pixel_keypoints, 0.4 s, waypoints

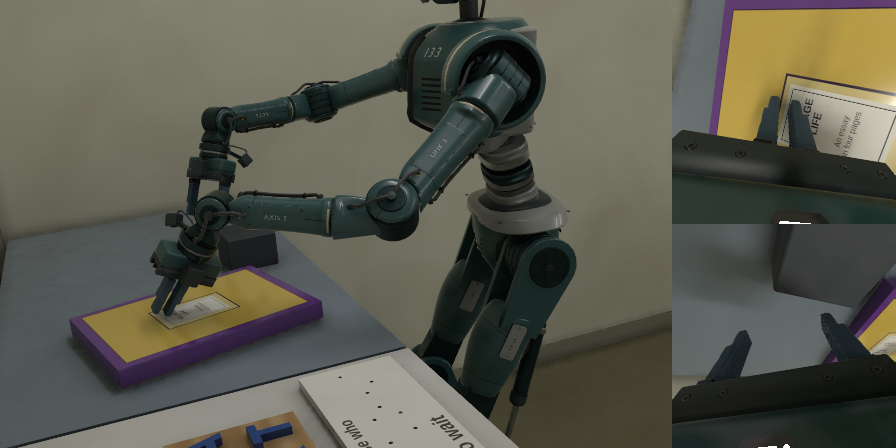R -294 -27 1730, -15 99 -1, 77 10 -63, 85. L -308 147 1371, -49 82 29, 76 25 59, 13. Base. Camera 1385, -9 -95 -29

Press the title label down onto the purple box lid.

R377402500 L373527508353611509333605507 B500500500
